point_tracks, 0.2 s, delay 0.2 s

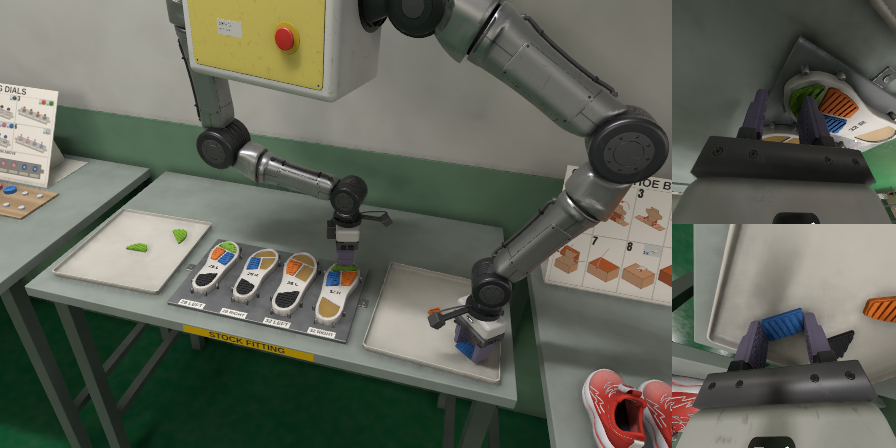R 286 255 987, -5 83 55, -44 -52 74, 47. L 22 76 1179, -5 83 56, 4 56 -83, 40. Base. Camera 767, 5 -83 -55
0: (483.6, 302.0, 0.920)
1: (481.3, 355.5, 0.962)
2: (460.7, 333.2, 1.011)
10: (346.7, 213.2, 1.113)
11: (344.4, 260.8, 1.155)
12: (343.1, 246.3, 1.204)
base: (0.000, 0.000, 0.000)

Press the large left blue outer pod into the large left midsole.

0: (483.2, 302.1, 0.921)
1: (479.2, 353.8, 0.967)
2: (461.8, 334.9, 1.008)
10: (346.6, 217.7, 1.120)
11: (344.3, 264.7, 1.162)
12: (343.0, 250.2, 1.212)
